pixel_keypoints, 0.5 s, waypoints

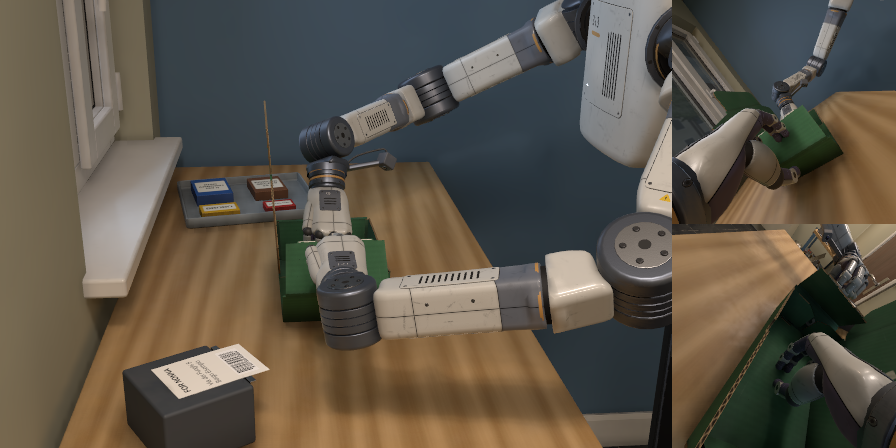R -3 81 1404, -7 94 33, 10 34 -94, 16, tips 15 33 123, 23 61 124, 6 65 125, -10 40 65, -21 39 59. L 12 83 1199, -7 41 91, 6 91 -40, 49, tips 15 -15 124, 23 -79 125, 6 -79 125, -10 -40 65, -22 -39 59. Base. Camera 579, 0 -94 -35

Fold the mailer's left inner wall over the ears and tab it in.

R502477504496573506498588502t499496501i501504501m500500500r500500499l500500500 L509527545504609542501537541t500502500i501498500m500498500r500500501l500500501 B500500500
